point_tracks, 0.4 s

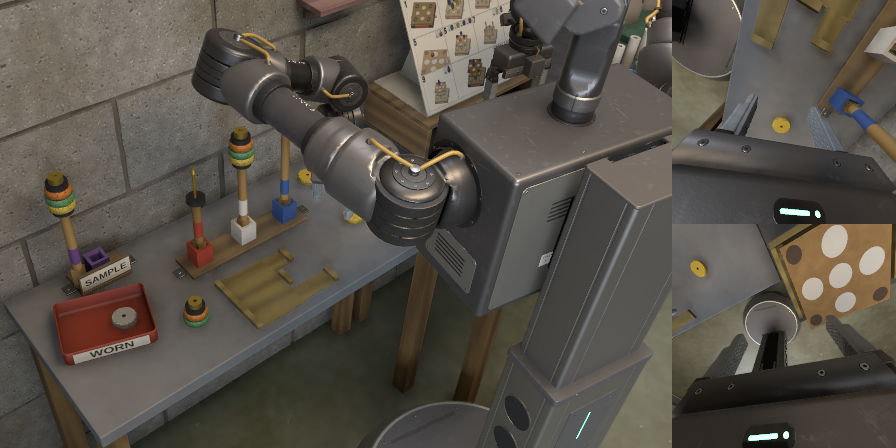R 350 -248 1493, -6 73 68, 87 -29 39, 110. L -6 -40 1536, -6 73 68, -79 -45 42, 70. Base. Camera 1850, 6 -73 -68
0: (524.0, 45.0, 1.412)
1: (484.4, 106.3, 1.467)
2: (535.1, 91.6, 1.519)
10: (335.6, 156.9, 1.455)
11: (315.0, 193.8, 1.555)
12: (349.5, 213.2, 1.517)
base: (0.000, 0.000, 0.000)

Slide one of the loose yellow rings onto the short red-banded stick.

0: (524.2, 44.9, 1.412)
1: (484.4, 106.2, 1.467)
2: (535.2, 91.5, 1.518)
10: (357.5, 139.0, 1.529)
11: (336.5, 175.1, 1.629)
12: (369.9, 193.2, 1.591)
